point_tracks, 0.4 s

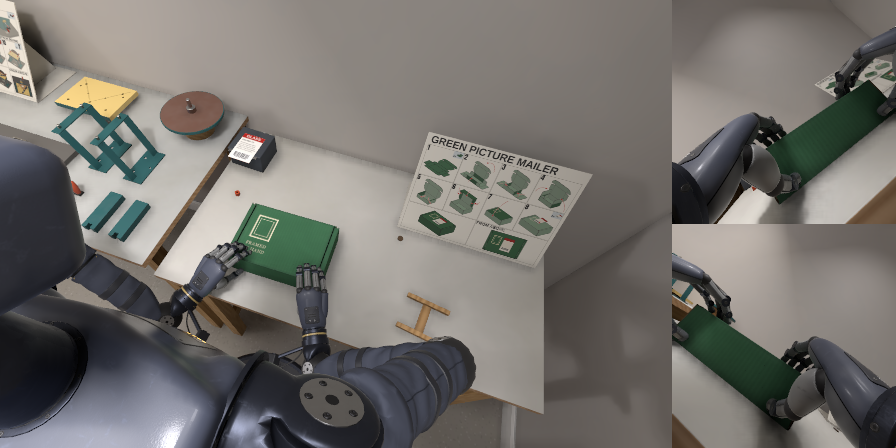R -86 151 879, -13 -45 88, -3 -89 -46, 60, tips 15 10 124, 21 85 125, 4 85 125, -12 83 121, -28 84 109. L -254 105 901, 54 -26 80, -39 76 51, 60, tips 15 -12 124, 21 -88 125, 3 -88 125, -13 -87 122, -28 -80 109. Base. Camera 885, 4 -52 -85
0: (305.0, 310.8, 0.773)
1: (303.8, 291.8, 0.898)
2: (301.4, 267.3, 0.861)
3: (0.015, 0.010, 0.124)
4: (0.021, 0.085, 0.125)
5: (0.004, 0.085, 0.125)
6: (-0.012, 0.083, 0.121)
7: (-0.028, 0.084, 0.109)
10: (203.5, 279.1, 0.805)
11: (237.9, 271.9, 0.922)
12: (245.2, 251.1, 0.880)
13: (0.015, -0.012, 0.124)
14: (0.021, -0.088, 0.125)
15: (0.003, -0.088, 0.125)
16: (-0.013, -0.087, 0.122)
17: (-0.028, -0.080, 0.109)
base: (0.000, 0.000, 0.000)

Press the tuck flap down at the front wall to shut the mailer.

0: (306.0, 310.4, 0.786)
1: (304.4, 289.9, 0.907)
2: (302.5, 270.0, 0.877)
3: (0.015, 0.016, 0.123)
4: (0.021, 0.068, 0.124)
5: (0.004, 0.067, 0.122)
6: (-0.012, 0.078, 0.121)
10: (206.0, 278.2, 0.817)
11: (240.4, 270.3, 0.930)
12: (246.7, 252.6, 0.895)
13: (0.015, -0.009, 0.124)
14: (0.021, -0.083, 0.126)
15: (0.005, -0.081, 0.125)
16: (-0.012, -0.084, 0.122)
17: (-0.027, -0.087, 0.109)
